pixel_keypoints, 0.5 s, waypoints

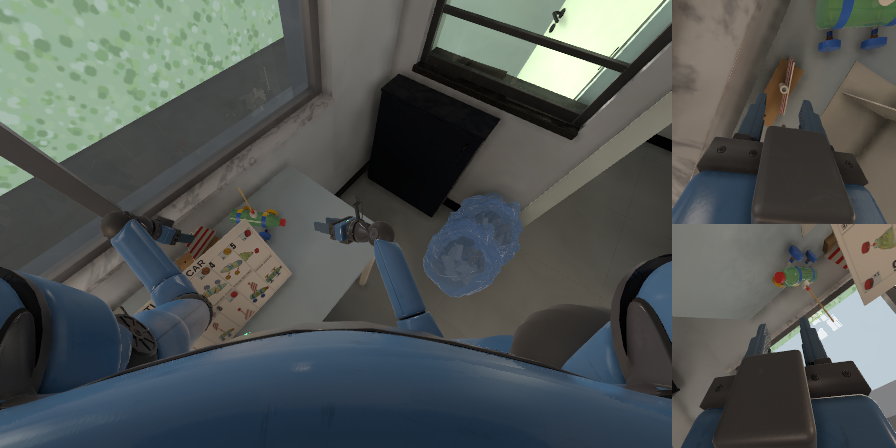R -41 0 831, -73 -13 67, -68 28 -68, 44. L -526 41 860, 13 17 98, 92 33 -18, 48. Base. Camera 941, 0 -48 -88

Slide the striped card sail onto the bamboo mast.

L335514583 B500500500
